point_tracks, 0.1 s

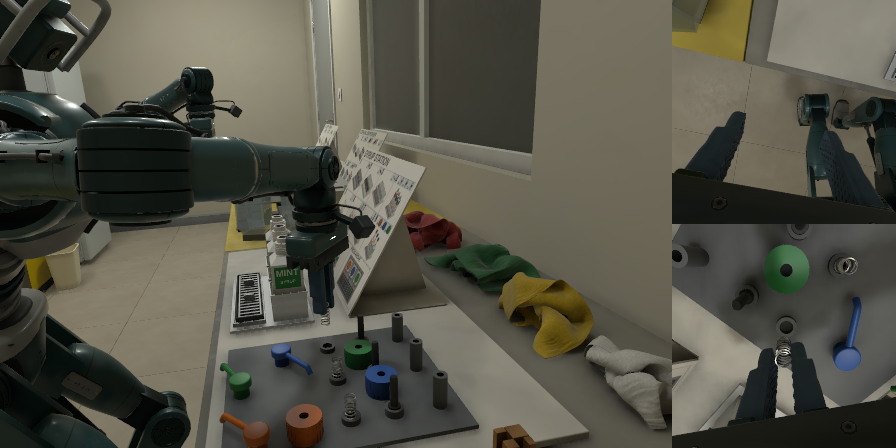R -19 122 702, 7 96 26, -45 26 -86, 14. L -321 -144 1149, 6 96 26, 19 24 -95, 65. Base. Camera 392, -5 -97 -26
0: (316.4, 227.0, 0.671)
1: (327.6, 297.5, 0.717)
2: (317.4, 306.4, 0.688)
10: (201.2, 117.3, 1.118)
11: (206.2, 168.2, 1.109)
12: (208.9, 164.1, 1.190)
base: (0.000, 0.000, 0.000)

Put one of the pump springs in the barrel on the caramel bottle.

0: (309.8, 189.7, 0.681)
1: (320.1, 261.8, 0.726)
2: (311.5, 268.7, 0.698)
10: (201.2, 117.3, 1.119)
11: (206.2, 168.2, 1.109)
12: (208.9, 164.0, 1.190)
